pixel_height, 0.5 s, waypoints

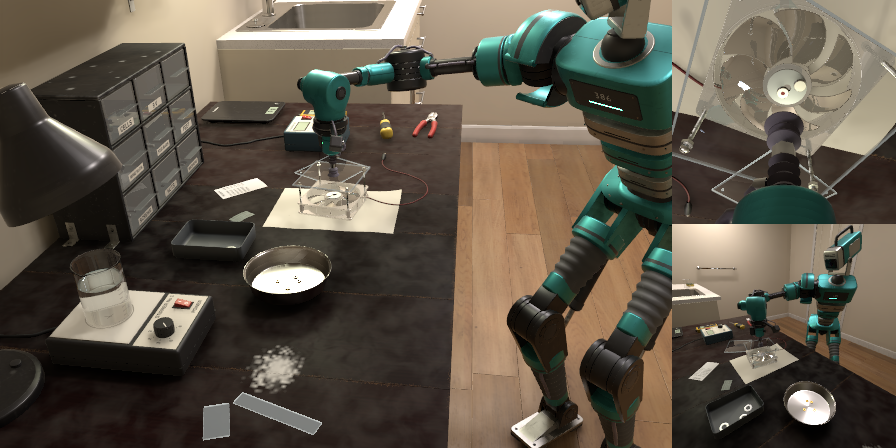R -32 557 1225, 0 100 0, -94 0 -35, 0. Camera 625, -2 48 88, 100 5 0

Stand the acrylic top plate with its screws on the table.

R331151121500500500500
